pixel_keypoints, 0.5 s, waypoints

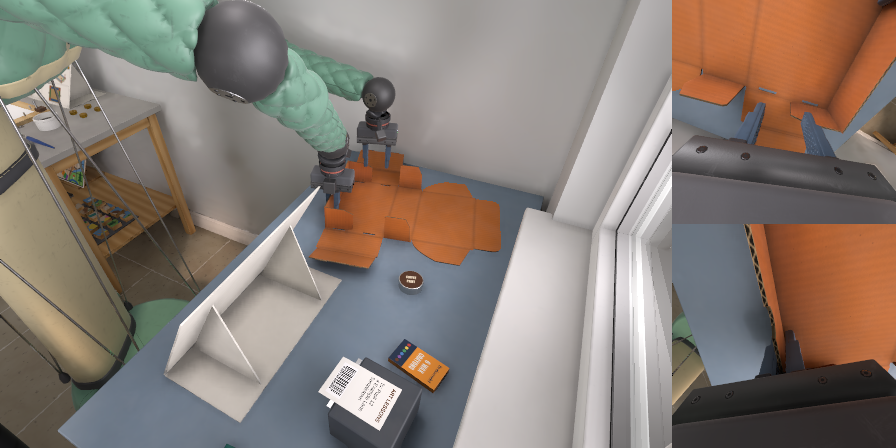R -8 -47 1117, 1 76 65, 98 13 -17, 7. L 121 -183 1182, 4 77 64, -98 -11 18, 51. Base. Camera 700, -4 -77 -64

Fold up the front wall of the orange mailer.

R500421498498475498505475499 L539354503525408504552411502 B500500500
